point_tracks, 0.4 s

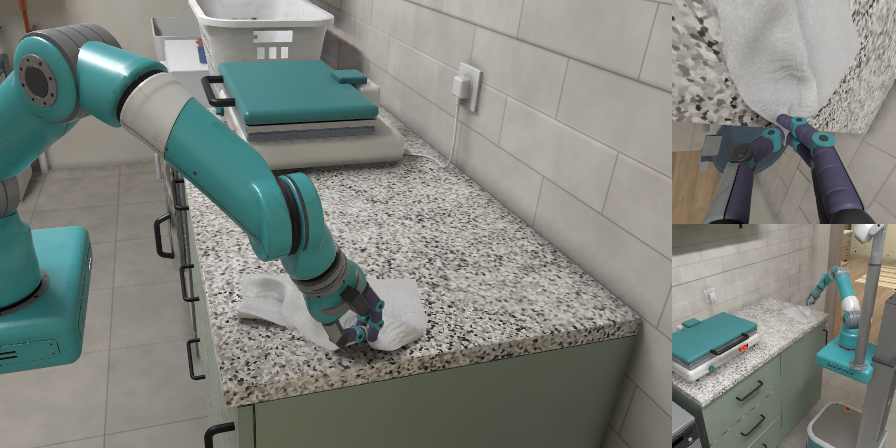R 34 128 719, 37 60 71, 64 -72 27, 0, tips 0 -1 121, 10 0 123, -10 1 123. Camera 747, 4 -89 -46
0: (324.9, 276.7, 0.633)
1: (358.1, 336.3, 0.716)
2: (368.4, 323.4, 0.721)
3: (0.000, -0.001, 0.121)
4: (0.010, 0.000, 0.123)
5: (-0.010, 0.001, 0.123)

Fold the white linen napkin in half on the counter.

0: (337.9, 225.6, 0.668)
1: (349.4, 302.8, 0.739)
2: (359.0, 292.0, 0.750)
3: (0.000, 0.029, 0.096)
4: (0.010, -0.027, 0.104)
5: (-0.010, -0.025, 0.105)
